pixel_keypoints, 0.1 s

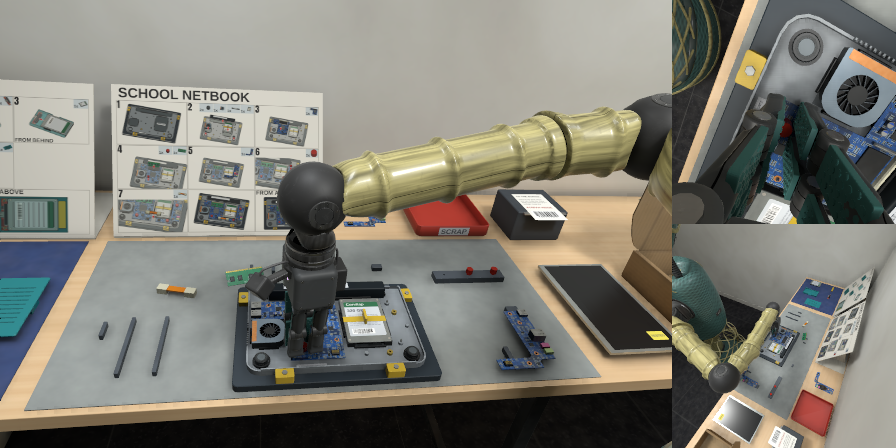R -47 165 668, -9 85 52, -30 -52 80, 11. Camera 540, 8 -85 -52

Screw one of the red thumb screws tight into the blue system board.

R472571499469676506465661493
